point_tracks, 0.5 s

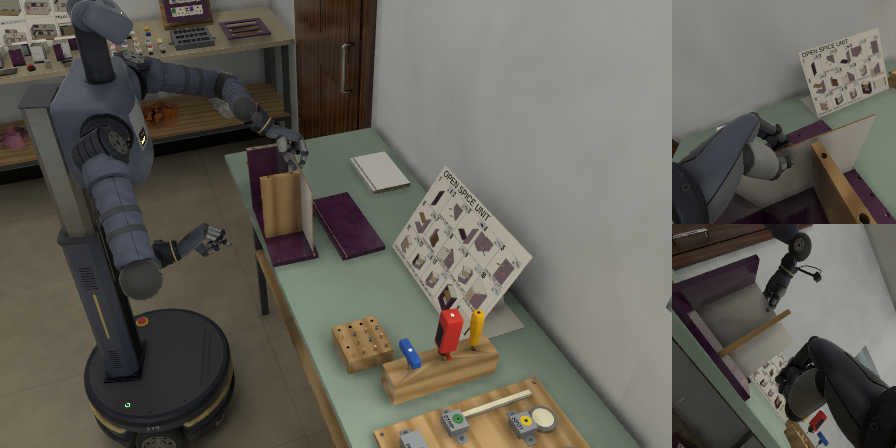R -309 58 1738, 88 31 36, 39 -91 -17, 0, tips 21 44 80, 18 47 124, 6 44 74, -10 40 66, -22 39 60. L -118 -174 1816, 22 94 26, -95 27 -16, 1, tips 15 -40 124, 24 -56 124, 6 -55 125, -10 -43 56, -22 -42 51. Base. Camera 2086, 1 -78 -63
0: (185.7, 230.5, 1.695)
1: (225.2, 246.5, 1.739)
2: (227.8, 240.2, 1.736)
3: (0.021, 0.044, 0.080)
4: (0.018, 0.047, 0.124)
5: (0.006, 0.044, 0.074)
6: (-0.010, 0.040, 0.066)
7: (-0.022, 0.039, 0.060)
10: (285.5, 125.0, 1.784)
11: (292.0, 165.4, 1.814)
12: (298.7, 163.6, 1.817)
13: (0.015, -0.040, 0.124)
14: (0.024, -0.056, 0.124)
15: (0.006, -0.055, 0.125)
16: (-0.010, -0.043, 0.056)
17: (-0.022, -0.042, 0.051)
base: (0.000, 0.000, 0.000)

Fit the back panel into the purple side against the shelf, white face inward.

0: (185.7, 230.5, 1.695)
1: (225.2, 246.6, 1.739)
2: (227.8, 240.1, 1.736)
4: (0.018, 0.048, 0.125)
6: (-0.010, 0.040, 0.067)
10: (285.6, 125.0, 1.784)
11: (286.5, 166.9, 1.811)
12: (304.2, 162.2, 1.820)
13: (0.015, -0.022, 0.124)
14: (0.023, -0.072, 0.125)
15: (0.006, -0.071, 0.125)
16: (-0.010, -0.041, 0.063)
17: (-0.021, -0.039, 0.057)
